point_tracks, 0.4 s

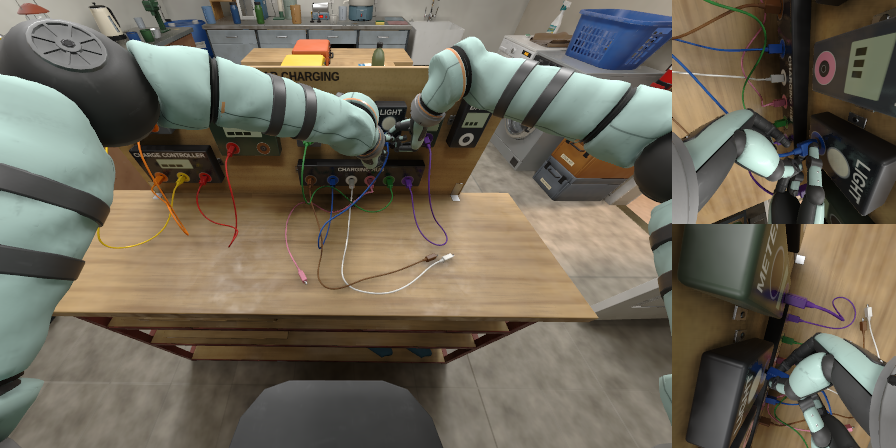R 126 -202 543, -68 -11 73, 49 67 56, 0, tips 14 30 104, 13 48 105, 6 38 52. L 122 -181 528, 70 -45 55, 18 -64 -75, 13, tips 13 -21 104, 13 -57 105, 5 -37 62. Base. Head 0 42. Camera 507, 0 -65 -76
0: (437.3, 129.9, 0.455)
1: (385.6, 135.9, 0.537)
2: (388.7, 143.3, 0.548)
3: (0.014, 0.030, 0.104)
4: (0.013, 0.048, 0.105)
5: (0.006, 0.038, 0.052)
10: (353.5, 161.7, 0.461)
11: (389.4, 139.9, 0.515)
12: (384.5, 152.4, 0.540)
13: (0.013, -0.021, 0.104)
14: (0.013, -0.057, 0.105)
15: (0.005, -0.037, 0.062)
base: (0.000, 0.000, 0.000)
head: (0.001, 0.741)

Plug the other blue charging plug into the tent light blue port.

0: (436.7, 129.5, 0.458)
1: (385.5, 135.5, 0.539)
2: (388.5, 142.7, 0.551)
3: (0.019, 0.054, 0.092)
4: (0.019, 0.025, 0.093)
5: (0.006, 0.038, 0.053)
10: (353.5, 160.0, 0.462)
11: (388.8, 139.8, 0.519)
12: (385.0, 149.6, 0.538)
13: (0.013, -0.026, 0.104)
14: (0.013, -0.051, 0.105)
